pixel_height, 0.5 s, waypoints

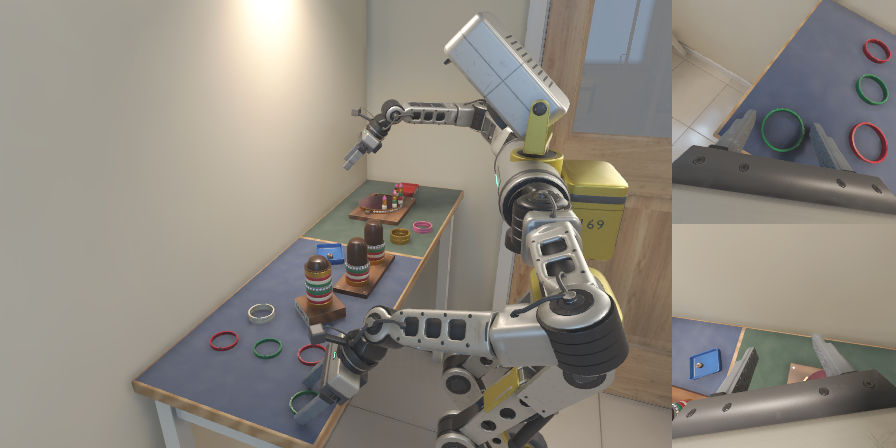R 24 445 1464, -67 74 4, 5 -1 100, 76. L -72 621 638, -67 74 6, 9 0 100, 76. Base. Camera 640, -1 41 91, 100 3 0

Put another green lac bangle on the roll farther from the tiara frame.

R347161195 L306397018500500500480 B500500500
